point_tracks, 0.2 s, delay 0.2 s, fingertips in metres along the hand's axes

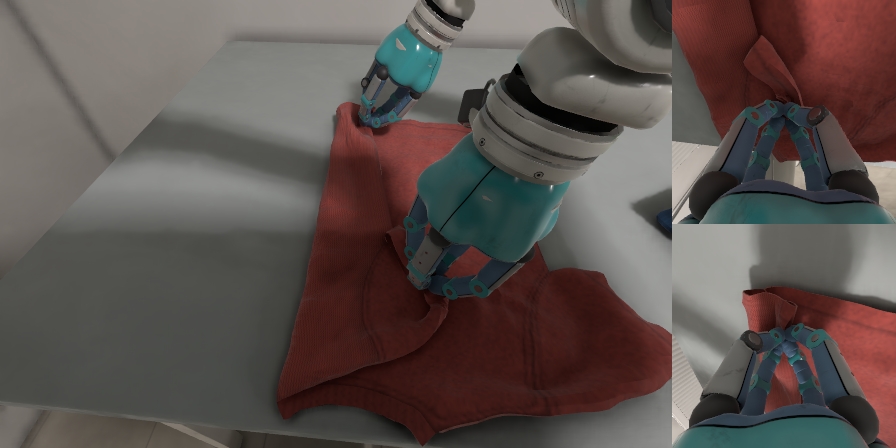R 50 -158 455, -45 51 74, 54 81 -23, 0, tips 0 -6 124, 9 0 124, 0 4 122, -5 0 124. L 81 41 261, -16 64 75, 78 -38 50, 1, tips 0 8 124, 8 0 125, 0 -6 125, -9 0 124. Base. Head 0 48. Camera 262, 0 -67 -74
0: (421.2, 40.3, 0.366)
1: (364.6, 111.8, 0.457)
2: (372.2, 121.6, 0.452)
3 thumb: (0.000, -0.006, 0.124)
4 index: (0.009, 0.000, 0.124)
5 middle: (0.000, 0.004, 0.122)
6 ring: (-0.005, 0.000, 0.124)
10: (513.6, 158.7, 0.172)
11: (436.7, 265.7, 0.267)
12: (421.5, 276.8, 0.256)
13 thumb: (0.000, 0.008, 0.124)
14 index: (0.008, 0.000, 0.125)
15 middle: (0.000, -0.006, 0.125)
16 ring: (-0.009, 0.000, 0.124)
base: (0.000, 0.000, 0.000)
head: (0.000, 0.836)

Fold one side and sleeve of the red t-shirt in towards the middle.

0: (421.9, 42.0, 0.368)
1: (364.8, 112.6, 0.458)
2: (372.3, 122.4, 0.454)
3 thumb: (0.000, 0.023, 0.100)
4 index: (-0.029, 0.000, 0.088)
5 middle: (0.000, -0.030, 0.088)
6 ring: (0.032, 0.000, 0.086)
10: (515.4, 165.3, 0.174)
11: (438.4, 269.2, 0.269)
12: (424.0, 280.0, 0.259)
13 thumb: (0.000, -0.022, 0.100)
14 index: (-0.032, 0.000, 0.085)
15 middle: (0.000, 0.033, 0.085)
16 ring: (0.030, 0.000, 0.087)
base: (0.000, 0.000, 0.001)
head: (0.000, 0.835)
